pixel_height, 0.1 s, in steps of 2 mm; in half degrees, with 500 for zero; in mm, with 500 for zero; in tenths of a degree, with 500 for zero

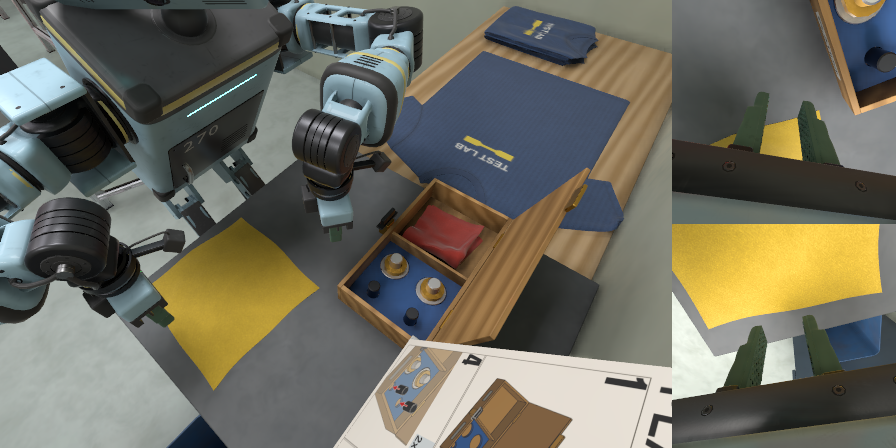R -296 518 204, 1 100 0, 73 0 -69, 36. L -13 504 353, 2 100 5, 19 5 -98, 30. Base. Camera 1464, -1 81 58, 100 2 0

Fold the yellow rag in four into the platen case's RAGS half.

R156308473 L304228478498473500500 B500500500
